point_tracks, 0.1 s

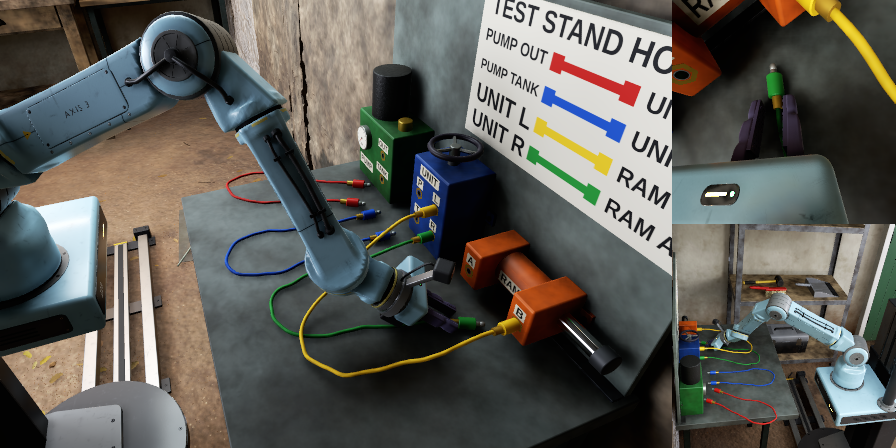R 166 146 685, 84 48 25, -11 60 -79, 22. Base. Camera 551, -2 -80 -60
0: (381.0, 285.4, 0.655)
1: (446.1, 310.7, 0.702)
2: (448.5, 332.5, 0.669)
base: (0.000, 0.000, 0.000)

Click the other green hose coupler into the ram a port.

0: (381.8, 287.5, 0.658)
1: (446.7, 312.5, 0.704)
2: (449.1, 334.4, 0.671)
